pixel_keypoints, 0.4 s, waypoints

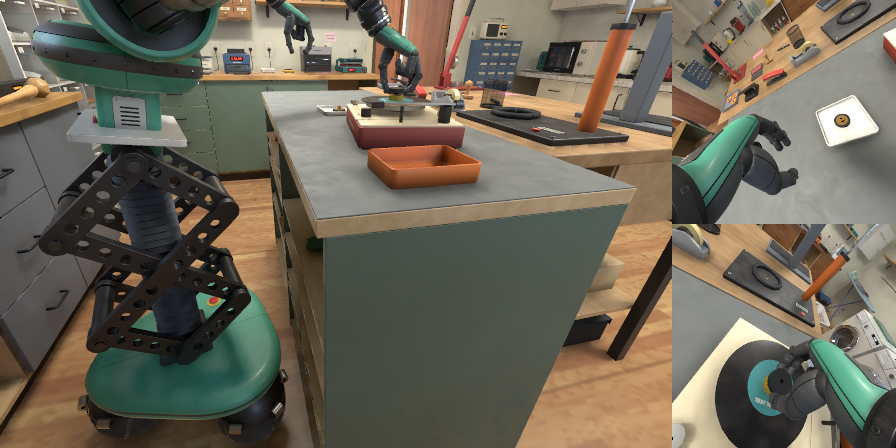R 154 -339 836, -2 88 47, 100 4 -3, 32, tips 17 21 124, 24 69 125, 5 68 124, -10 40 63, -21 39 57. L -123 -578 1108, -2 89 46, -88 20 -43, 35, tips 15 -22 124, 24 -72 125, 6 -72 125, -10 -40 66, -21 -39 60. Base. Camera 1057, 1 -88 -47

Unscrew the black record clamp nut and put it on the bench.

R567210495554293490567294502t500527492i498485496m500487495r500500496l500500498 L461175499453239497471239501t500500500i500500500m500500500r500500500l500500500 B500500500
